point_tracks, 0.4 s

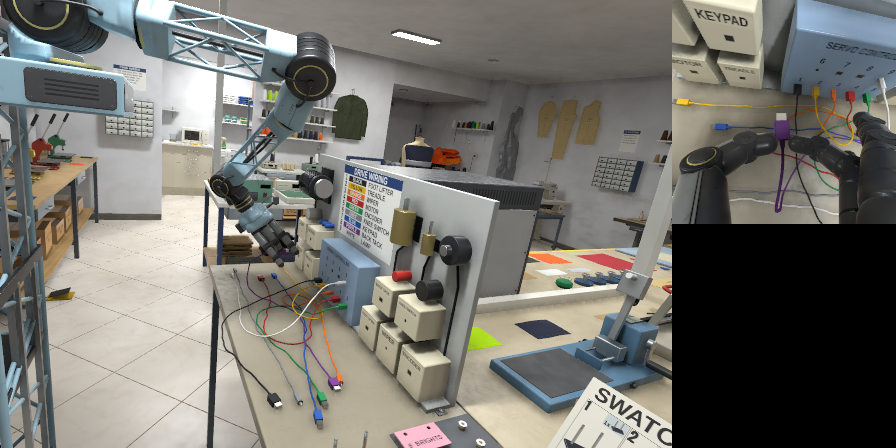R -194 85 1268, 50 78 37, 42 15 -89, 12, tips 0 -20 158, 30 98 175, 0 15 161, -30 95 176. Base. Camera 565, 11 -96 -24
0: (256.1, 220.2, 1.223)
1: (275.6, 247.3, 1.282)
2: (278.4, 249.4, 1.253)
3: (0.000, -0.020, 0.158)
4: (0.030, 0.098, 0.175)
5: (0.000, 0.015, 0.161)
6: (-0.030, 0.095, 0.176)
base: (0.000, 0.000, 0.000)

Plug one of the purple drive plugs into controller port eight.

0: (274.7, 227.2, 1.159)
1: (295.6, 256.6, 1.206)
2: (297.1, 258.1, 1.188)
3: (0.000, -0.001, 0.147)
5: (0.000, -0.013, 0.141)
